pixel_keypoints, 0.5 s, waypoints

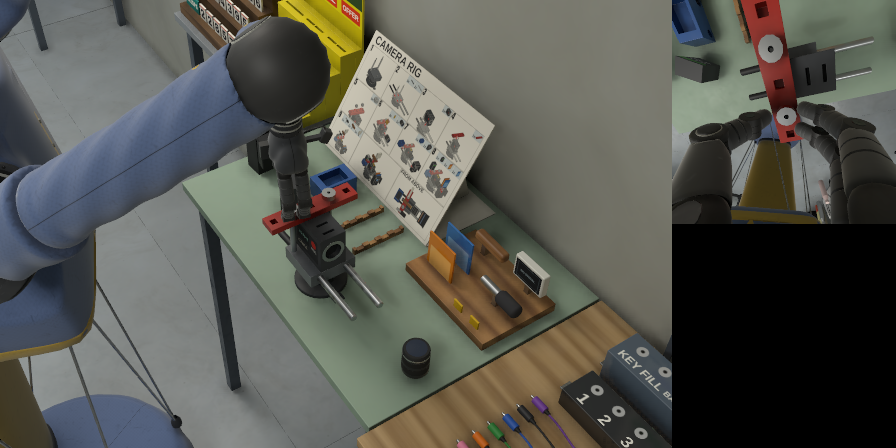R -87 -42 1662, 1 72 70, 28 67 -69, 31, tips 0 -27 176, 15 26 178, -15 26 178. Base. Camera 1342, -1 -71 -70

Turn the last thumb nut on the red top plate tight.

R450394499438462492467471506t500500500i500500500m500501500 B500500500
